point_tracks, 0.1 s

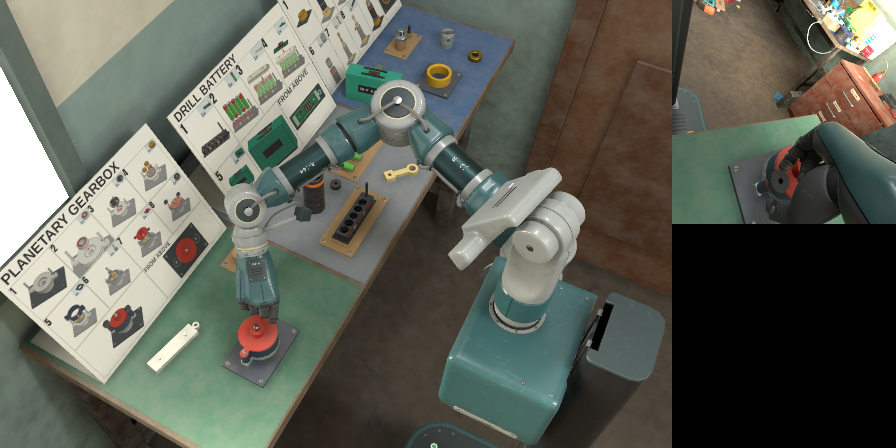R -127 162 1339, 0 59 81, 20 79 -58, 19, tips 13 22 124, 15 69 125, 6 44 67, -10 42 58, -22 41 54. Base. Camera 1265, -2 -59 -81
0: (264.1, 274.3, 1.242)
1: (267.7, 298.7, 1.350)
2: (270.6, 316.2, 1.328)
3: (0.013, 0.022, 0.124)
4: (0.015, 0.069, 0.125)
5: (0.006, 0.044, 0.067)
6: (-0.010, 0.042, 0.058)
7: (-0.022, 0.041, 0.054)
base: (0.000, 0.000, 0.000)

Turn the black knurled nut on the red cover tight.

0: (263.9, 275.0, 1.241)
1: (263.6, 301.1, 1.347)
2: (275.1, 314.9, 1.329)
3: (0.015, 0.023, 0.124)
4: (0.015, 0.070, 0.125)
5: (0.006, 0.043, 0.073)
6: (-0.010, 0.041, 0.063)
7: (-0.021, 0.040, 0.058)
